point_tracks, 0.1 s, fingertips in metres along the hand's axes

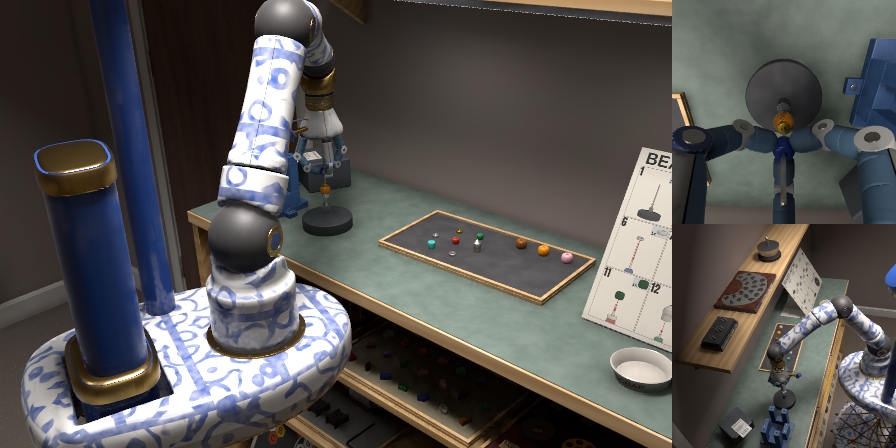R -25 -107 1601, 6 91 42, -26 -39 88, 13, tips 0 -15 132, 13 7 132, -12 7 132. Base. Camera 694, -5 -91 -42
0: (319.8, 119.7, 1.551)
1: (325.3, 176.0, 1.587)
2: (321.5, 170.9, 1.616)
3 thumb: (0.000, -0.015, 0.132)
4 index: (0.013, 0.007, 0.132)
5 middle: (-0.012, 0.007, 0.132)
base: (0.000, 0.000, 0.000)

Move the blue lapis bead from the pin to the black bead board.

0: (318.6, 100.2, 1.533)
1: (323.4, 156.6, 1.575)
2: (321.0, 153.7, 1.593)
3 thumb: (0.000, -0.010, 0.129)
4 index: (0.005, 0.003, 0.128)
5 middle: (-0.004, 0.002, 0.127)
